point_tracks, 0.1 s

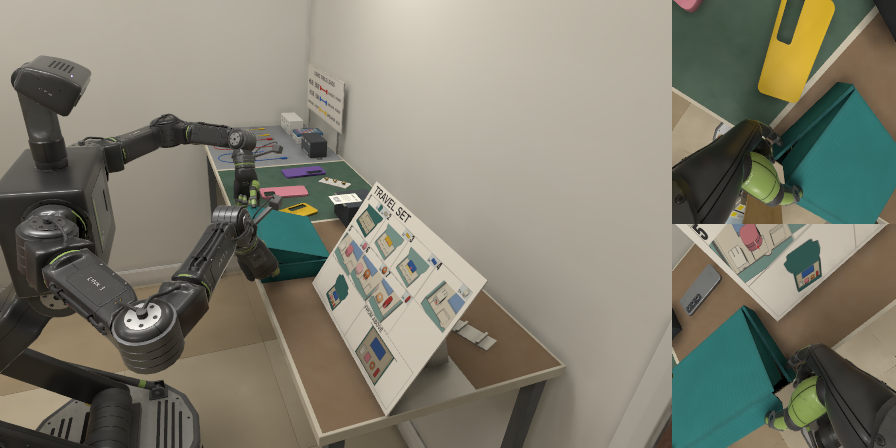R -181 83 1135, -23 6 97, 58 81 9, 46, tips 15 7 125, 14 93 125, 6 43 71, -10 40 63, -21 40 57. L -233 -31 1337, 18 77 -62, 7 -63 -77, 43, tips 15 -9 125, 14 -91 125, 7 -44 71, -10 -41 63, -21 -39 57. Base. Camera 680, 6 -88 -47
0: (264.6, 257.8, 1.018)
1: (252.5, 246.2, 1.132)
2: (268.8, 267.9, 1.138)
3: (0.015, 0.007, 0.125)
4: (0.014, 0.093, 0.125)
5: (0.006, 0.043, 0.071)
6: (-0.010, 0.040, 0.063)
7: (-0.021, 0.040, 0.057)
10: (250.9, 182.2, 1.411)
11: (253.0, 204.8, 1.312)
12: (254.5, 219.1, 1.361)
13: (0.015, -0.009, 0.125)
14: (0.014, -0.091, 0.125)
15: (0.007, -0.044, 0.071)
16: (-0.010, -0.041, 0.063)
17: (-0.021, -0.039, 0.057)
base: (0.000, 0.000, 0.000)

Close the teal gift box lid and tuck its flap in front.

0: (263.8, 257.3, 1.025)
1: (253.2, 248.1, 1.139)
2: (265.5, 264.7, 1.143)
3: (0.015, 0.010, 0.125)
4: (0.015, 0.083, 0.126)
7: (-0.021, 0.039, 0.057)
10: (250.8, 183.4, 1.406)
11: (252.7, 207.5, 1.312)
12: (254.0, 218.5, 1.349)
13: (0.015, -0.011, 0.125)
14: (0.015, -0.082, 0.125)
15: (0.006, -0.044, 0.070)
16: (-0.010, -0.041, 0.062)
17: (-0.021, -0.039, 0.056)
